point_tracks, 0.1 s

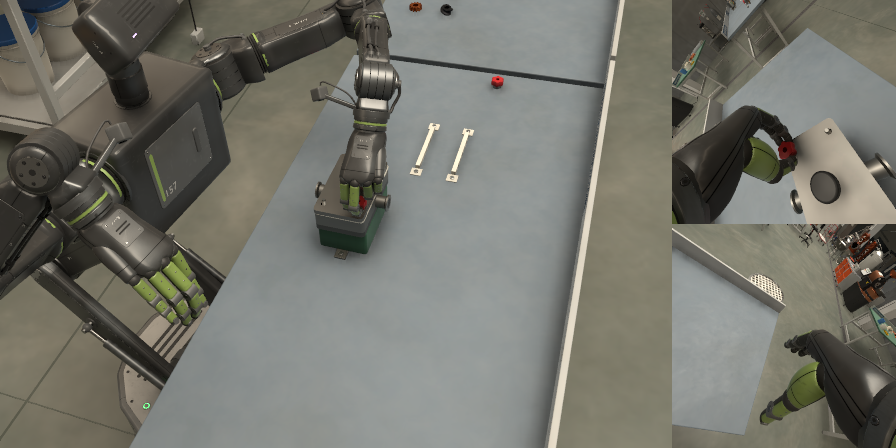R -228 84 967, 7 69 72, 88 30 -38, 96, tips 15 -12 123, 21 106 124, 4 106 125, -13 107 122, -28 104 102. L 40 -44 1369, 8 68 73, 29 -71 64, 22, tips 16 -29 124, 23 -65 125, 6 -67 124, -10 -42 56, -22 -41 51. Base. Camera 1092, -7 -69 -72
0: (137.6, 223.6, 0.881)
1: (127.2, 272.4, 0.989)
2: (196.7, 302.2, 0.945)
3: (0.015, -0.012, 0.123)
4: (0.021, 0.106, 0.124)
5: (0.004, 0.106, 0.125)
6: (-0.013, 0.107, 0.122)
7: (-0.028, 0.104, 0.102)
10: (352.2, 150.5, 1.282)
11: (359.5, 191.4, 1.383)
12: (353.3, 207.1, 1.356)
13: (0.016, -0.029, 0.124)
14: (0.023, -0.065, 0.125)
15: (0.006, -0.067, 0.124)
16: (-0.010, -0.042, 0.056)
17: (-0.022, -0.041, 0.051)
base: (0.000, 0.000, 0.000)

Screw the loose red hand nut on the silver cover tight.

0: (137.9, 224.1, 0.881)
1: (127.4, 272.9, 0.989)
2: (197.0, 302.8, 0.945)
10: (353.5, 151.2, 1.282)
11: (362.0, 196.0, 1.375)
12: (352.1, 203.9, 1.362)
13: (0.017, -0.059, 0.112)
14: (0.022, -0.051, 0.120)
15: (0.005, -0.054, 0.119)
17: (-0.021, -0.041, 0.051)
